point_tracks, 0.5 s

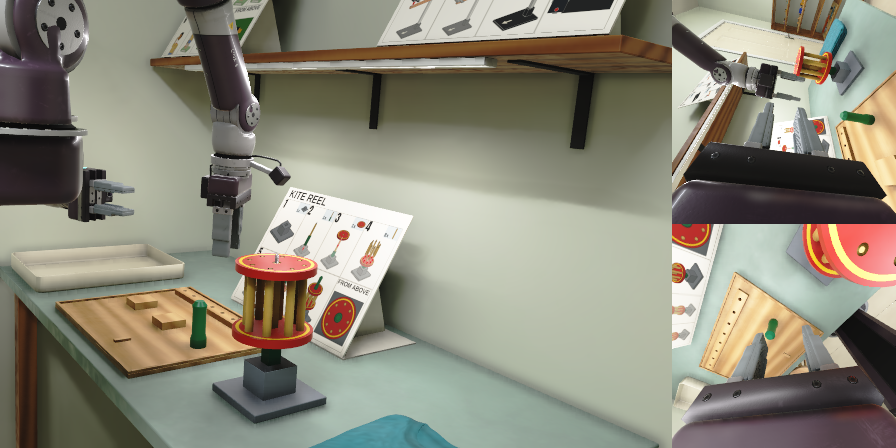R -185 36 1095, -10 97 21, -13 20 -97, 50. L -383 -42 1169, 87 14 -47, -7 98 17, 30. Base. Camera 1225, 7 -98 -17
0: (230.3, 174.2, 1.069)
1: (231.4, 239.5, 1.129)
2: (219.3, 249.1, 1.061)
10: (77.6, 191.9, 1.225)
11: (122.8, 213.5, 1.173)
12: (123.3, 186.3, 1.165)
base: (0.000, 0.000, 0.000)

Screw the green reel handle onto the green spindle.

0: (205.0, 215.9, 1.147)
1: (203.4, 276.7, 1.200)
2: (200.4, 286.6, 1.132)
10: (75.5, 190.4, 1.232)
11: (120.1, 211.6, 1.179)
12: (120.4, 184.6, 1.171)
